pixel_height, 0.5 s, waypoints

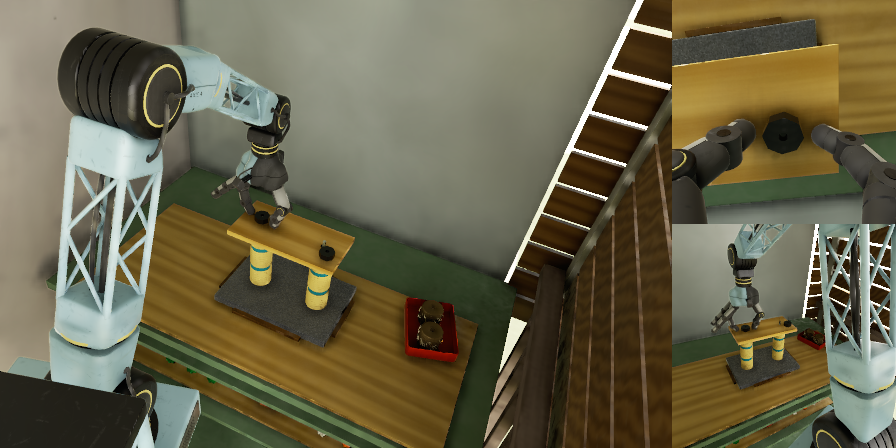R -87 799 982, 0 100 -1, -83 0 56, 51, tips 0 -38 176, 30 124 157, 0 36 178, -30 124 157. Camera 1062, 8 64 77, 99 -12 0

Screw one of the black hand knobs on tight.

R261212264500401501499t500499500i500500500m500500500r500500500
